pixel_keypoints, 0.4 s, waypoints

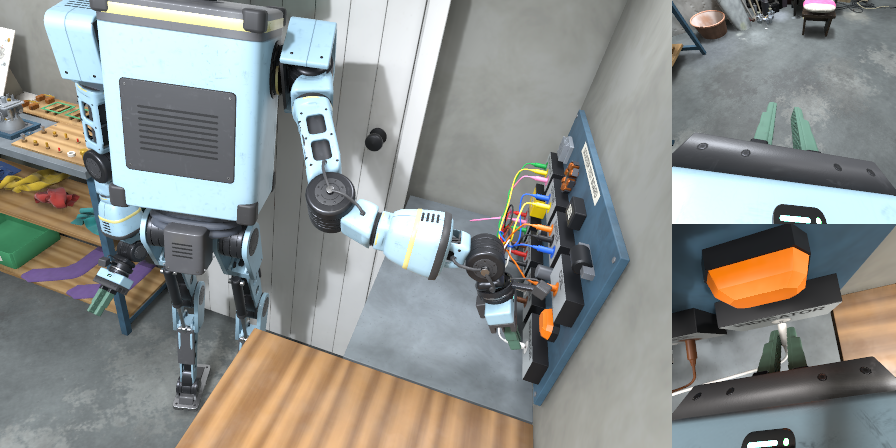R 361 234 944, 41 83 39, -31 52 -79, 10. L -722 259 1403, -39 86 -33, -86 -21 47, 22. Base. Camera 1598, 11 -81 -58

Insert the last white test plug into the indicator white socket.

R662605499678667495678678504 L282574500256624500265630500 B500500500
